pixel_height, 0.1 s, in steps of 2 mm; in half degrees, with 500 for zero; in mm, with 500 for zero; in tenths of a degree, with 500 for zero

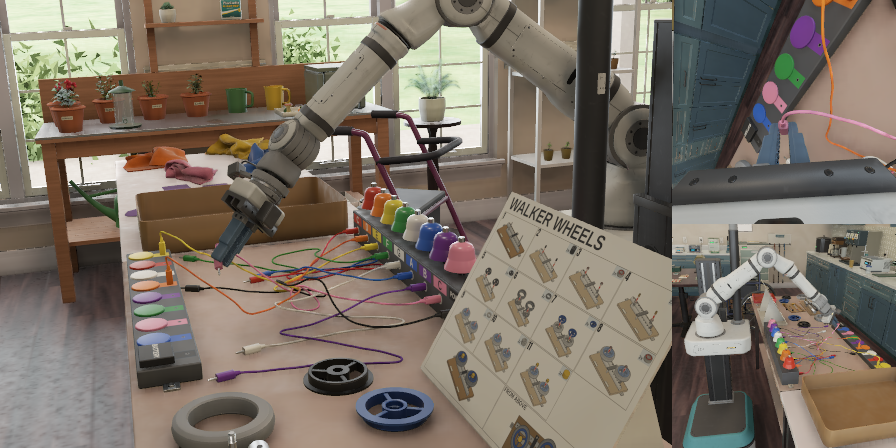R -203 385 1278, -55 73 -41, 36 65 67, 11. Base. Camera 1302, -1 26 97, 100 4 0

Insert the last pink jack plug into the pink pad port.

R209259458528467520489 B500500500
